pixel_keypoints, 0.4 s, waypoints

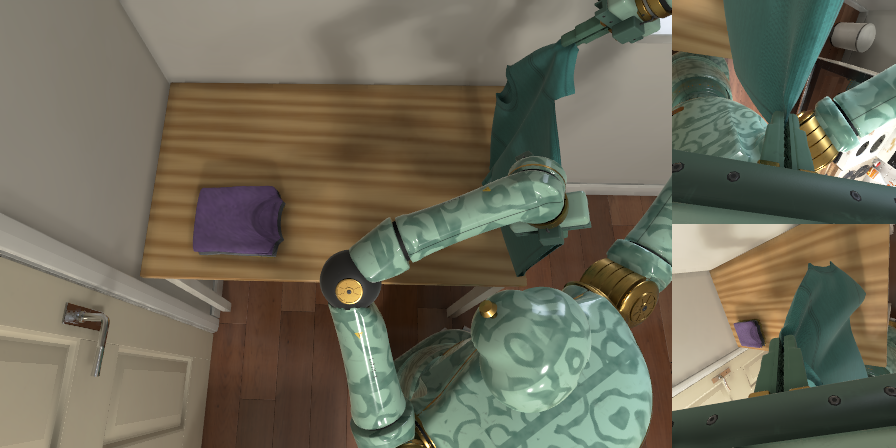R 417 -326 859, -54 17 82, 84 20 51, 3. L 385 13 836, 53 28 80, 85 -14 -51, 3. Base. Camera 2015, -3 -31 -95

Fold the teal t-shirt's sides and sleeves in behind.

R804170500729222501735228498 L707477500725508501715511498
